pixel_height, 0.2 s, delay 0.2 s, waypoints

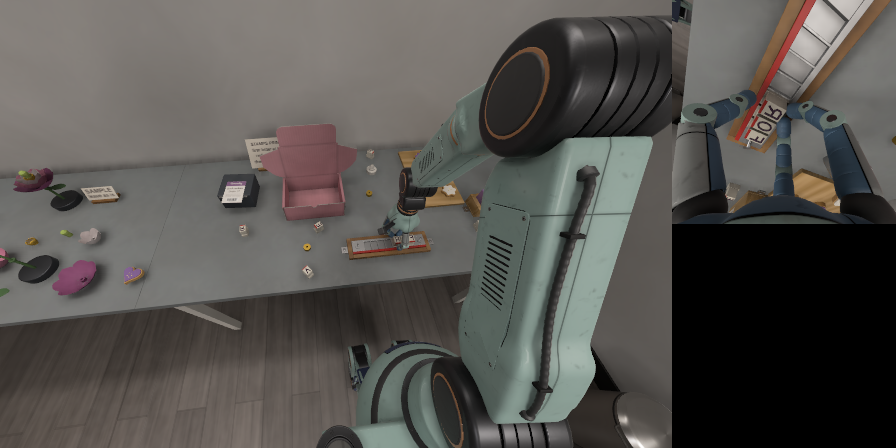R 201 653 372, 1 100 -2, -13 2 99, 29, tips 0 -43 147, 10 6 146, -10 6 146. Base. Head -6 57. Camera 700, 0 84 54, 100 0 0

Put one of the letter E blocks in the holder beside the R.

R383222107508539503499t500500500i500500500m500500500 B500500500
